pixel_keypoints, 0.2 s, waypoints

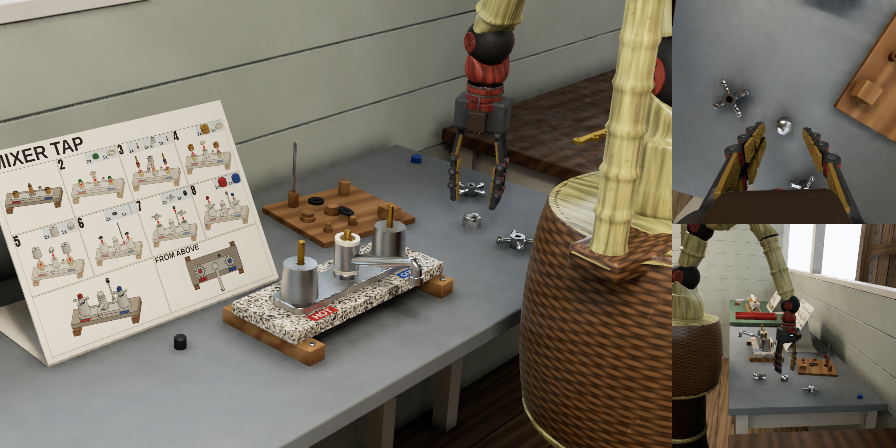R 250 -57 2016, -4 92 39, -94 -17 31, 60. Base. Camera 810, 4 -92 -40

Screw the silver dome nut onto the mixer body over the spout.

R643362501659462501616451501 B500500500
